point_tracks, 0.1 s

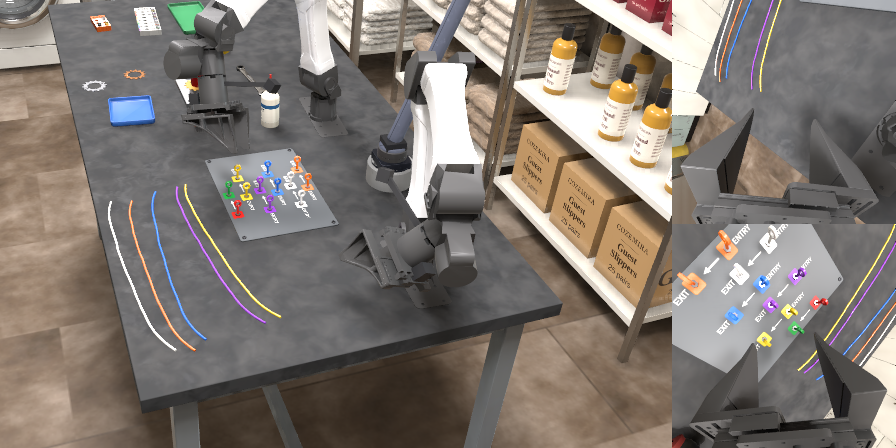R -195 -159 1628, 8 98 19, -20 20 -96, 75. L 39 53 1328, -69 50 52, 65 11 76, 75. Camera 940, 6 -80 -59
0: (232.7, 85.0, 1.606)
1: (246.3, 142.3, 1.674)
2: (231.6, 147.2, 1.582)
10: (412.4, 218.6, 1.266)
11: (376.2, 257.4, 1.364)
12: (340.4, 253.0, 1.293)

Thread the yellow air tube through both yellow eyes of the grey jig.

0: (226.2, 88.7, 1.598)
1: (232.9, 146.1, 1.669)
2: (231.2, 151.2, 1.577)
10: (412.3, 218.6, 1.266)
11: (376.1, 257.4, 1.364)
12: (340.3, 253.0, 1.293)
